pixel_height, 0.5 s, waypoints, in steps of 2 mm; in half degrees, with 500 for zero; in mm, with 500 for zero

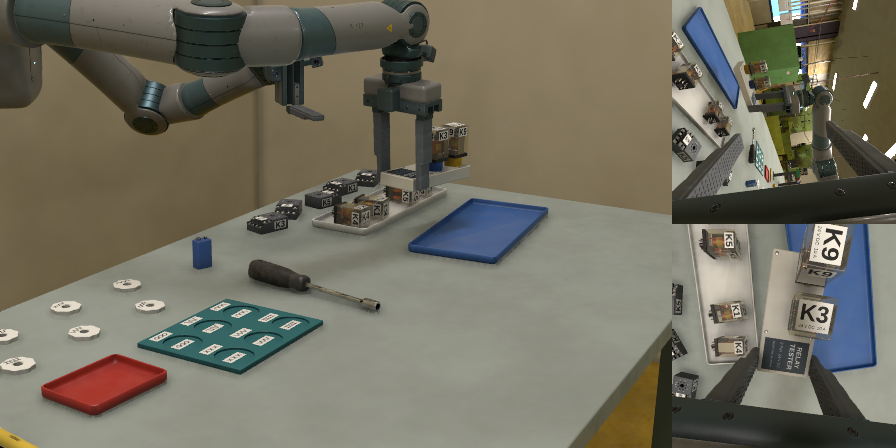R 116 434 1768, 4 100 6, 74 1 -67, 71. L -34 322 2063, 40 0 -91, 0 -100 0, 124. Camera 1340, 0 28 96, 100 -1 0

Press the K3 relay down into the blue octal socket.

R450216428500480498490 L316081509
